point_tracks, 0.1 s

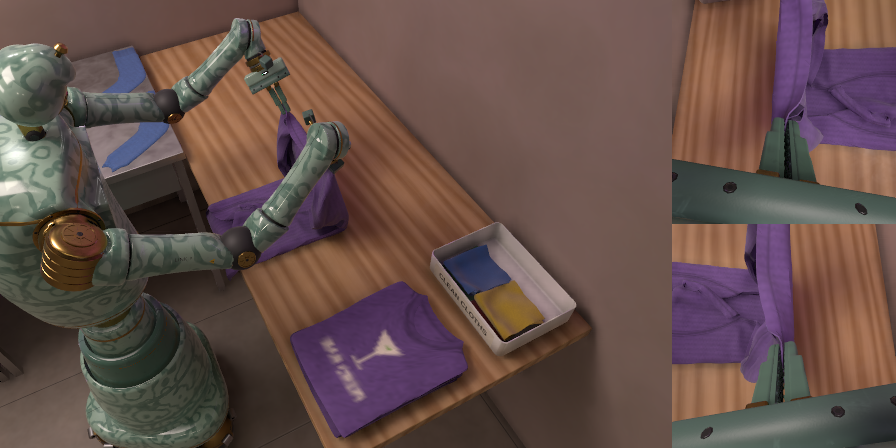R -27 -148 1308, -5 10 99, 75 -65 10, 4. L -137 -310 1448, 45 81 37, -89 45 7, 3. Base. Camera 1984, -3 -64 -77
0: (325.5, 150.4, 1.189)
1: (320.2, 165.1, 1.307)
2: (327.7, 158.8, 1.310)
10: (261.7, 66.4, 1.403)
11: (280.1, 109.6, 1.449)
12: (287.6, 105.6, 1.447)
base: (0.000, 0.000, 0.000)

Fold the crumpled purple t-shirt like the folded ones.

0: (330.3, 156.3, 1.196)
1: (320.9, 168.1, 1.313)
2: (327.2, 163.1, 1.316)
10: (263.4, 68.6, 1.422)
11: (279.9, 112.3, 1.457)
12: (287.3, 108.8, 1.457)
